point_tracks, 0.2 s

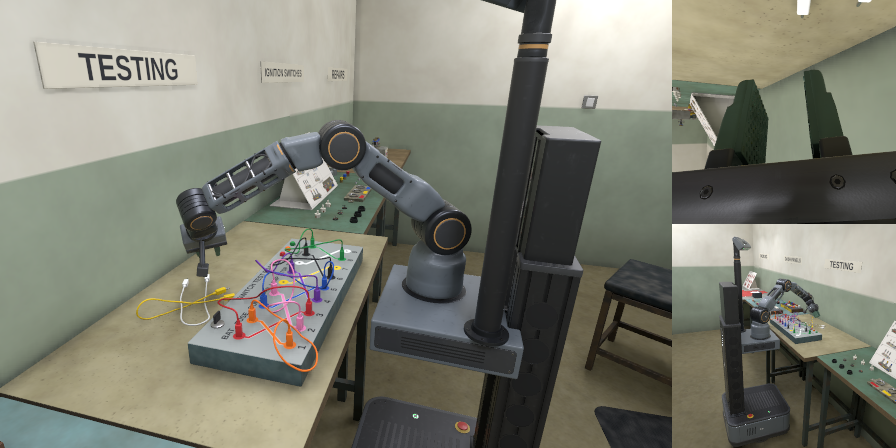R -323 65 1041, -13 51 85, -94 22 -27, 29. Base. Camera 532, 2 -94 -34
0: (200.3, 224.7, 0.939)
1: (217.2, 246.2, 1.048)
2: (197.5, 250.9, 1.034)
base: (0.000, 0.000, 0.000)

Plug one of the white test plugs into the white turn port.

0: (189.7, 236.7, 0.939)
1: (207.8, 252.0, 1.054)
2: (188.0, 255.3, 1.043)
